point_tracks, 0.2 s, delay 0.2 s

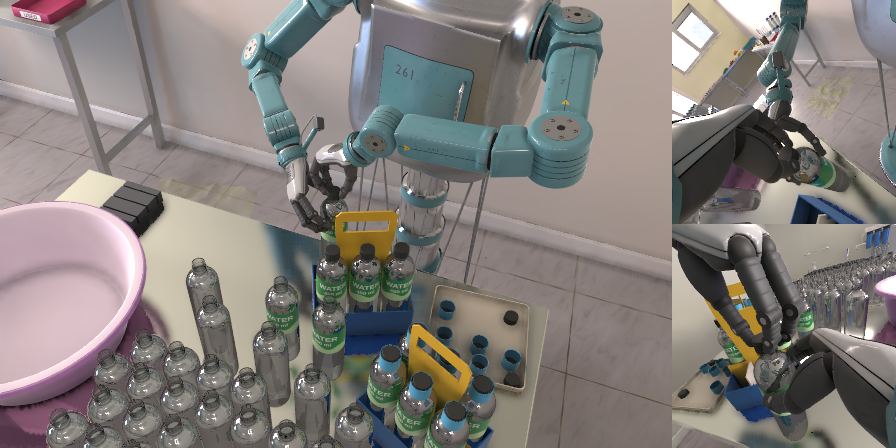R -9 -21 1226, 74 65 18, -41 64 -65, 51, tips 16 15 124, 21 81 126, 4 81 125. L -1 -70 1176, -2 71 70, 83 40 -39, 19, tips 15 -30 124, 21 -63 125, 4 -65 125. Base. Camera 1003, 2 -71 -71
0: (287.7, 175.3, 1.205)
1: (337.5, 202.8, 1.249)
2: (323.6, 224.0, 1.203)
3: (0.016, 0.015, 0.124)
4: (0.021, 0.081, 0.126)
5: (0.004, 0.081, 0.125)
10: (335.4, 140.2, 1.092)
11: (342.4, 192.3, 1.168)
12: (326.2, 184.8, 1.184)
13: (0.015, -0.030, 0.124)
14: (0.021, -0.063, 0.125)
15: (0.004, -0.065, 0.125)
base: (0.000, 0.000, 0.000)

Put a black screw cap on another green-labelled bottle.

0: (287.6, 175.4, 1.205)
1: (336.0, 205.0, 1.244)
2: (325.1, 221.7, 1.208)
3: (0.017, 0.043, 0.117)
4: (0.020, 0.061, 0.122)
5: (0.005, 0.071, 0.124)
10: (335.9, 141.7, 1.090)
11: (336.0, 194.0, 1.166)
12: (332.9, 186.0, 1.183)
13: (0.017, -0.057, 0.114)
14: (0.020, -0.046, 0.119)
15: (0.005, -0.055, 0.121)
